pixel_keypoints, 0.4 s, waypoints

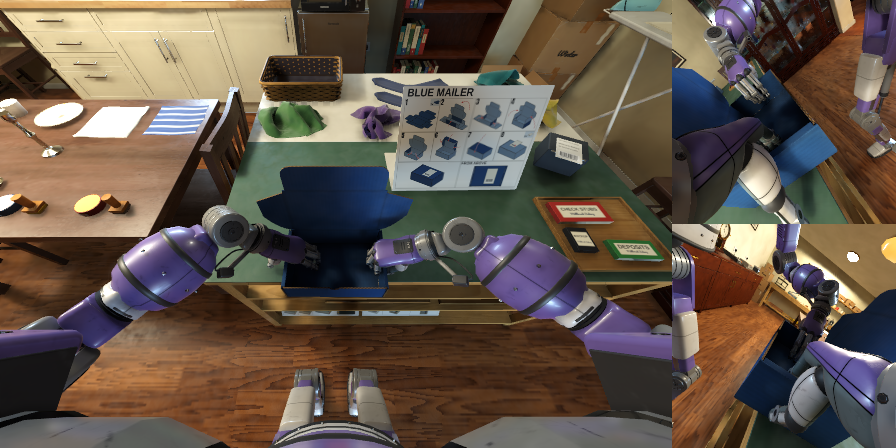R 102 120 571, -24 52 82, -97 -16 -18, 5, tips 16 22 124, 20 42 122, 5 42 123, -11 46 120. L -113 109 594, -4 47 88, -100 -1 -4, 96, tips 15 12 123, 21 -107 124, 4 -106 125, -12 -107 121. Base. Head 0 57. Camera 578, 0 -54 -84

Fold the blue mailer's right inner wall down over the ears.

R561538501542568500535567502t502523494i499487493m501490492r500500500 L453539518435563509479564516t500500500i500501500m499490499r500500500 B500500500
